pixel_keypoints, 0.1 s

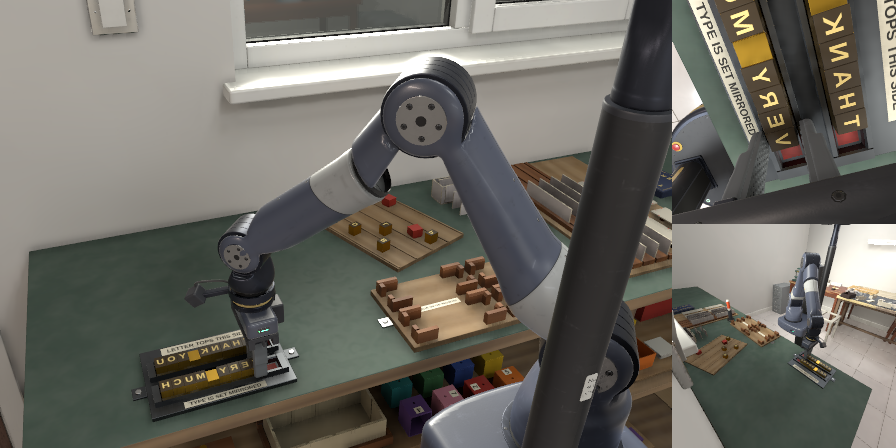R -128 222 1002, -1 87 50, -38 -47 80, 31. Base. Camera 728, 1 -86 -50

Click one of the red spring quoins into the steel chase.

R416611498425717495415682500 B500500500
